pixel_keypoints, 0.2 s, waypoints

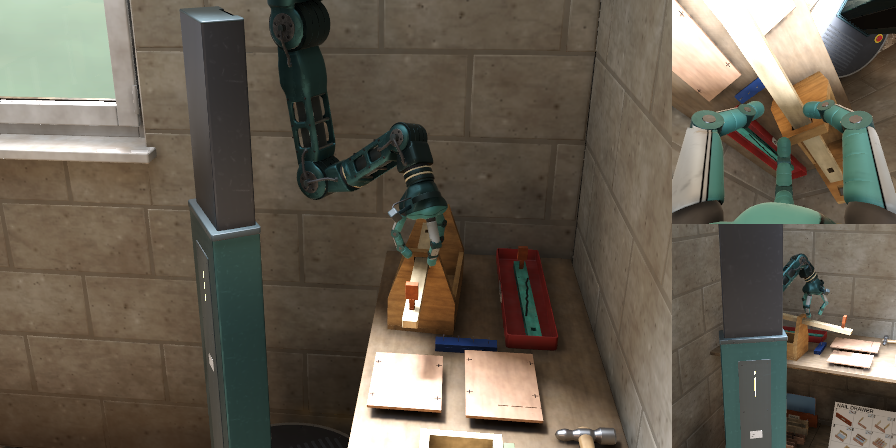R 188 59 1682, 8 91 42, -29 -38 88, 53, tips 0 -36 153, 30 17 152, -30 18 153. Base. Camera 921, -1 -92 -38

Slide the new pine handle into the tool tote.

R583441525596526521582510521t500500500i499500500m500500500 B500500500
